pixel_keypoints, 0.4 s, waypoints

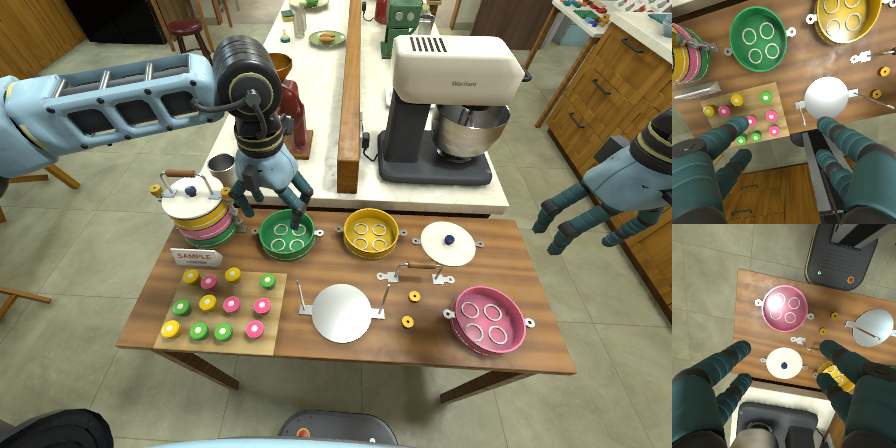R 340 11 404, 2 60 80, -99 13 -7, 64, tips 19 -39 131, 19 41 131, -19 41 131, -19 -41 131. L -102 -26 490, -2 60 80, 95 25 -16, 63, tips 19 39 131, 19 -41 131, -19 -41 131, -19 41 131. Base. Head 4 53. Camera 683, 0 -60 -80

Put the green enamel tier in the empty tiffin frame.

R785476667739534641719556629t500520500i500482500m500482500r500518500 L430426622448503603430482605t500481500i500518500m500518500r500482500 B500501501 E500500
